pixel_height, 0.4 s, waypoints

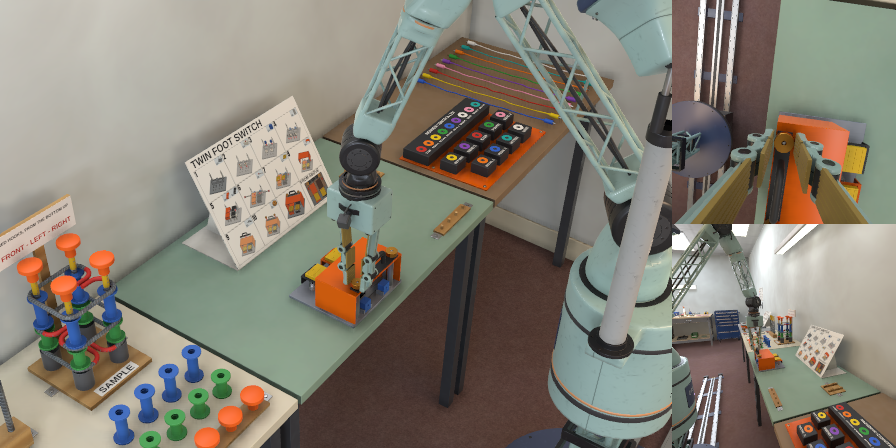R 62 1313 1594, 0 100 0, -82 0 58, 32. Base. Camera 1443, 1 59 81, 100 -1 0

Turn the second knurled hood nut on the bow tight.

R357275131500500500468 B500500500
